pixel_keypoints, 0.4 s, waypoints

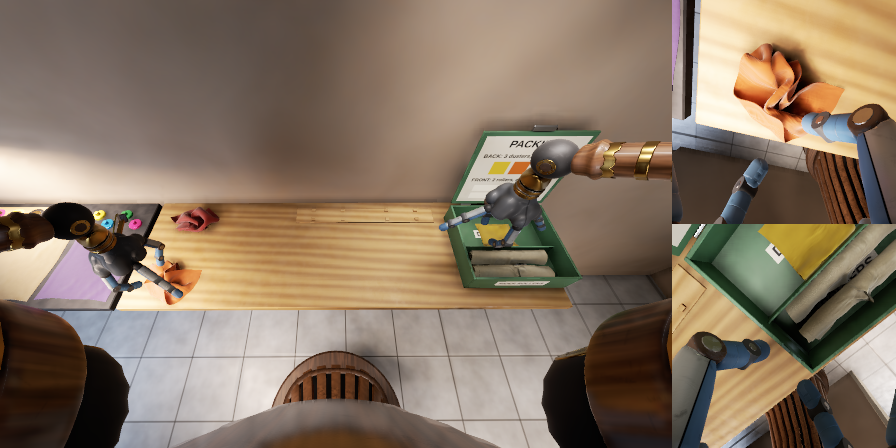R 465 19 784, 0 56 83, 0 83 -56, 50, tips 0 -34 179, 146 0 157, 0 35 179, -146 0 157. L -577 150 796, 0 55 83, 50 -72 48, 60, tips 0 40 179, 146 0 157, 0 -40 178, -146 0 158. Base. Head 0 56. Camera 871, 0 -56 -83

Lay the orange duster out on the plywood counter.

R641471481621496480626521486t500500500i499500501m500500500r499500500 L290562537327571531304600534t500500500i499500501m500501500r500500500 B500500500
